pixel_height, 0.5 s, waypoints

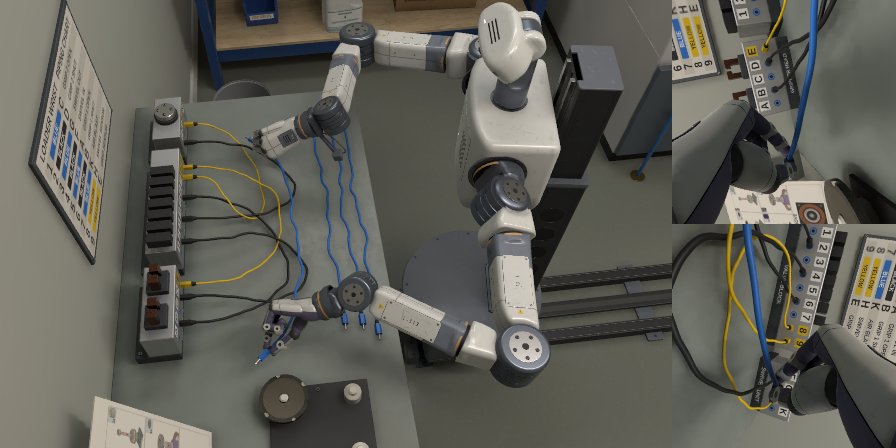R -212 1229 1092, -64 56 54, -65 0 -76, 0, tips 14 34 126, 17 52 126, 7 44 67, -10 41 59, -21 41 54. L -151 1229 548, -50 56 -66, 80 1 -60, 0, tips 13 -37 124, 17 -56 126, 7 -44 66, -10 -42 59, -22 -41 54. Base. Camera 1322, -1 82 57, 100 2 0

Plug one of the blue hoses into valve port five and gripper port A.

R233161102505457492500t502519495i501486495m500501497r500501498l500500499 L239340102497543490500t503488496i501512496m500499497r500499497l500499497 B500500500
